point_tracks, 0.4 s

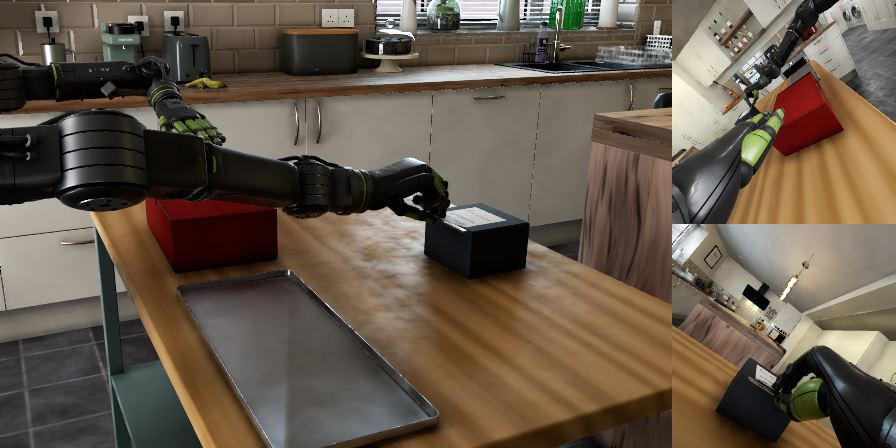R 143 -16 1058, 62 58 52, 64 -76 7, 0, tips 15 42 124, 24 53 126, 6 54 125, -10 40 64, -21 39 58. L -294 -113 1375, 17 98 5, -56 6 82, 30, tips 55 -104 75, 27 -143 97, 4 -153 102, -18 -145 97, -40 -122 87. Base. Camera 403, 1 -95 -31
0: (383.7, 162.0, 0.995)
1: (427.0, 217.6, 1.058)
2: (435.5, 207.4, 1.059)
3: (0.015, 0.042, 0.124)
4: (0.024, 0.053, 0.126)
5: (0.006, 0.054, 0.125)
6: (-0.010, 0.040, 0.064)
7: (-0.021, 0.039, 0.058)
10: (171.0, 102.4, 1.368)
11: (177.6, 165.8, 1.395)
12: (187.6, 162.6, 1.354)
13: (0.055, -0.104, 0.075)
14: (0.027, -0.143, 0.097)
15: (0.004, -0.153, 0.102)
16: (-0.018, -0.145, 0.097)
17: (-0.040, -0.122, 0.087)
base: (0.000, 0.000, 0.000)

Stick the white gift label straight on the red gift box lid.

0: (383.4, 164.2, 0.997)
1: (426.2, 220.1, 1.059)
2: (434.9, 209.9, 1.060)
3: (0.021, 0.080, 0.100)
4: (0.018, 0.029, 0.113)
5: (0.004, 0.033, 0.111)
6: (-0.010, 0.040, 0.061)
7: (-0.020, 0.040, 0.055)
10: (171.2, 102.5, 1.368)
11: (177.7, 165.9, 1.395)
12: (187.8, 162.7, 1.354)
14: (0.027, -0.144, 0.097)
16: (-0.018, -0.144, 0.098)
17: (-0.040, -0.124, 0.084)
